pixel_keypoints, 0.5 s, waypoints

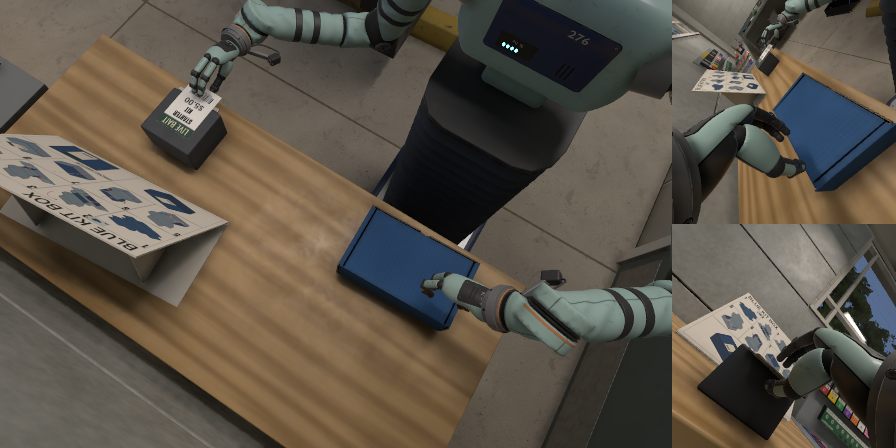R -269 -272 908, -47 85 24, -23 14 -96, 30, tips 13 18 105, 18 61 106, 4 60 105. L 186 122 739, -6 34 94, 86 49 -12, 40, tips 13 -13 105, 18 -65 106, 3 -65 105. Base. Camera 1732, 4 -30 -95

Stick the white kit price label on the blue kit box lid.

R393219500374303494365299506t500506500i500493500m500494500 L635583501624620501595595500t500500500i500501500m500501500 B500500500
